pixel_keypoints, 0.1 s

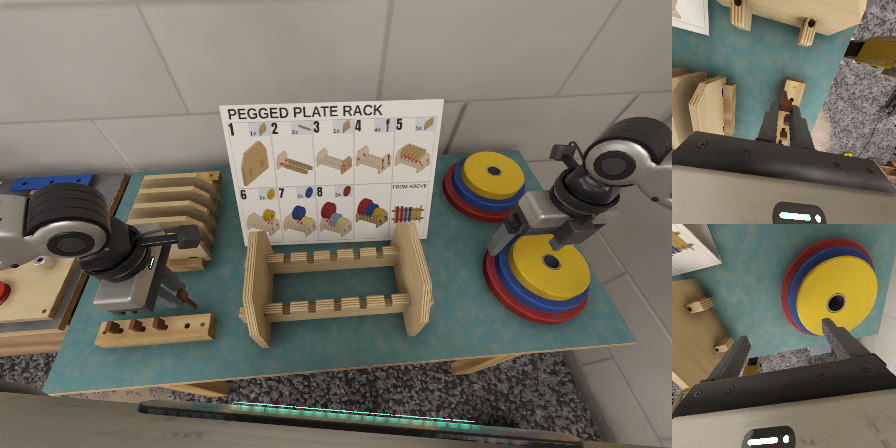R 324 36 502, 0 56 83, 100 -6 4, 100. L -260 112 474, 5 56 83, 7 83 -56, 16. Base. Head 4 56. Camera 594, 0 -56 -83

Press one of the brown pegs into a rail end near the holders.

R734465501 L324506525363574530365557510 B500500500 E500499
